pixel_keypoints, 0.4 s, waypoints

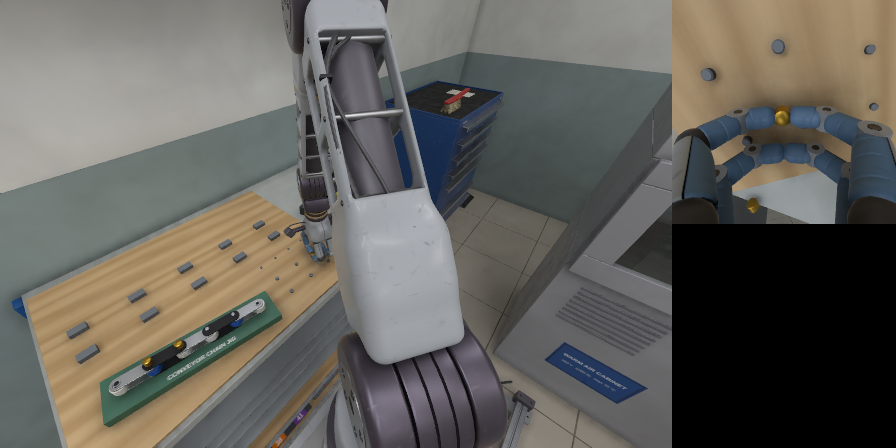R -53 91 809, -1 76 65, -50 -57 66, 10, tips 18 -14 130, 18 12 129, -18 6 127, -18 -7 127. Base. Camera 604, 0 -76 -65

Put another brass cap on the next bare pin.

R471480423476534434472527427t500503500i500496500m500502502r500498502
